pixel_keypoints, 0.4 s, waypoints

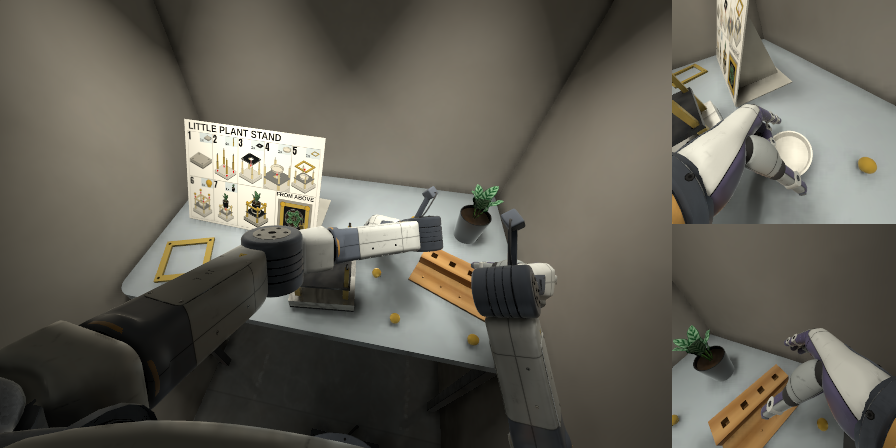R 350 91 570, 6 3 100, 100 8 -7, 96, tips 15 -12 123, 21 106 124, 4 106 125, -13 107 122, -28 104 102. L 141 24 802, 21 26 94, 90 33 -29, 71, tips 15 12 123, 15 -105 124, 6 -43 74, -10 -41 66, -21 -39 60. Base. Camera 1480, 0 -66 -75

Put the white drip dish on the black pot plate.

R708579500639561500697568500t500500500i500500500r500500500 L544503523559525522534511518t501499501i500500500m500500500r500500499l501501500 B500500500
